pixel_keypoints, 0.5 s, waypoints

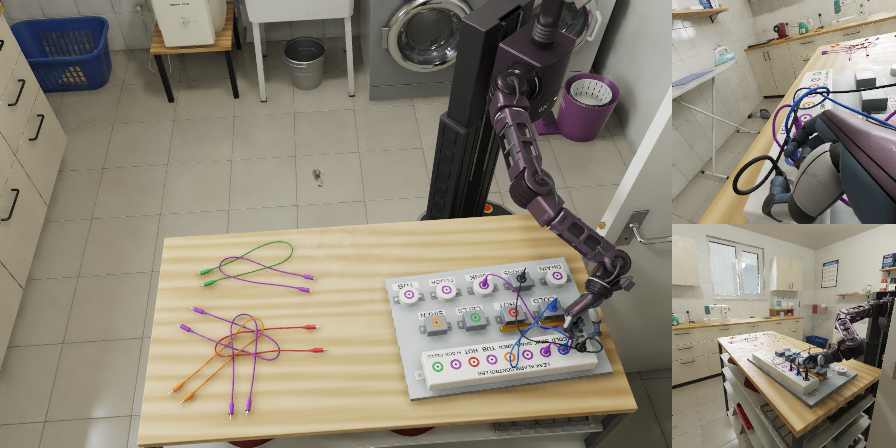R 589 278 1453, 9 100 -3, -100 9 -1, 13, tips 14 22 90, 14 57 91, 5 37 63, -8 34 54, -18 33 50. Base. Camera 1427, -3 -61 -79

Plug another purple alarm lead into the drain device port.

R743590488756665491738666491t500499500i500500500m500500500r500500501l501500499 B500500500
